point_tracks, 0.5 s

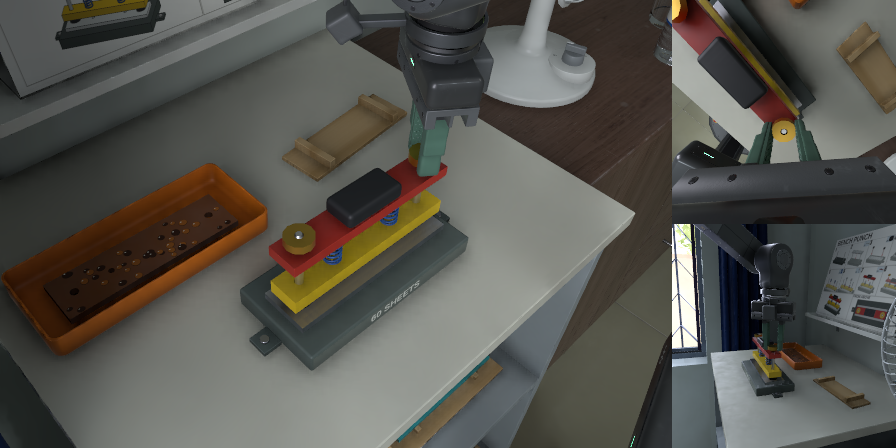R 87 -72 686, -3 69 73, -15 -72 67, 27. Camera 576, 3 -69 -73
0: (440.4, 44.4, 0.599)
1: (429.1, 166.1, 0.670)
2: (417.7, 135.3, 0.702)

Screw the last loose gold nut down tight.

0: (439.7, 44.4, 0.598)
1: (418.1, 169.6, 0.666)
2: (426.9, 132.6, 0.705)
